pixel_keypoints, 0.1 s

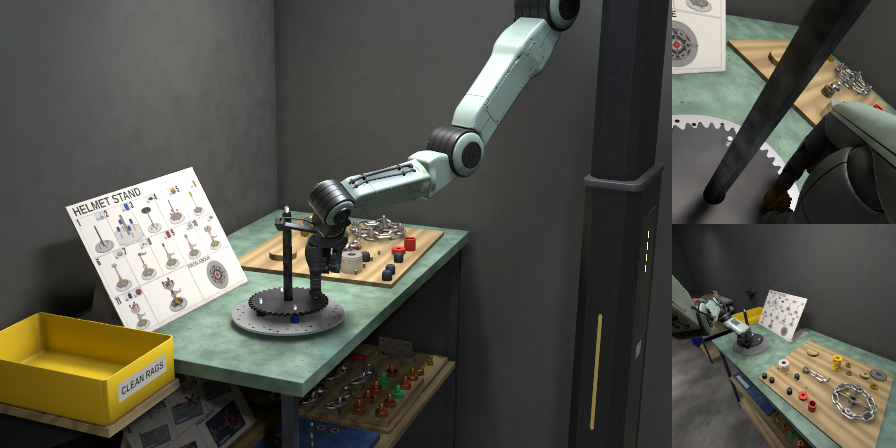R -42 135 2080, -8 95 31, 3 -31 95, 13, tips 20 34 148, 21 77 149, 8 54 76, -13 51 68. Camera 763, 0 -96 -27

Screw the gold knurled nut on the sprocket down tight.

R483513502481598499478588501t500500499i500500500m500500500r500500500
